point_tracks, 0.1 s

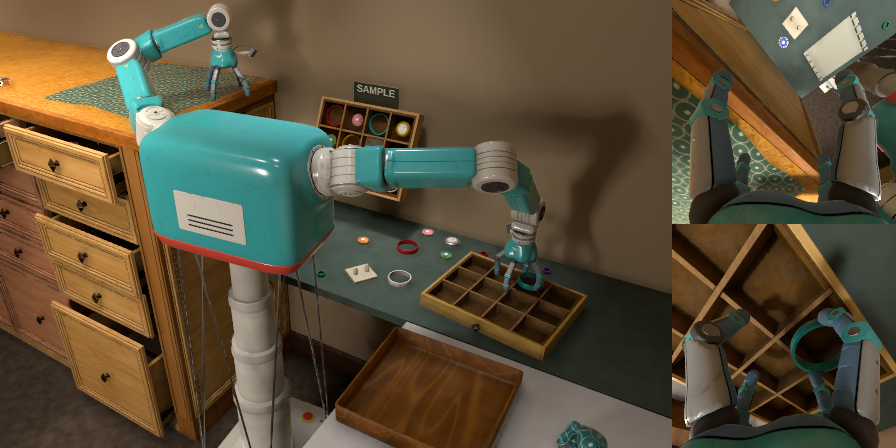R 486 148 1631, 1 86 50, 76 32 -56, 95, tips 0 -54 123, 54 0 123, 0 54 123, -54 0 123. L -330 -407 1837, 2 87 50, 90 20 -38, 126, tips 0 73 123, 73 0 123, 0 -73 123, -73 0 123. Base. Camera 1021, -2 -87 -50
0: (521.8, 240.1, 1.570)
1: (495.7, 270.1, 1.663)
2: (535.4, 285.9, 1.599)
3: (0.000, -0.054, 0.123)
4: (0.054, 0.000, 0.123)
5: (0.000, 0.054, 0.123)
6: (-0.054, 0.000, 0.123)
10: (222.1, 49.3, 1.778)
11: (246.8, 92.0, 1.809)
12: (206.8, 86.4, 1.865)
13: (0.000, 0.073, 0.123)
14: (0.073, 0.000, 0.123)
15: (0.000, -0.073, 0.123)
16: (-0.073, 0.000, 0.123)
base: (0.000, 0.000, 0.000)

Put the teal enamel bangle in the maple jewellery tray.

0: (521.9, 240.2, 1.571)
1: (498.5, 271.1, 1.660)
2: (533.0, 284.9, 1.603)
4: (0.048, 0.000, 0.123)
5: (0.000, 0.048, 0.124)
10: (222.1, 49.3, 1.778)
11: (246.8, 92.0, 1.809)
12: (206.8, 86.4, 1.866)
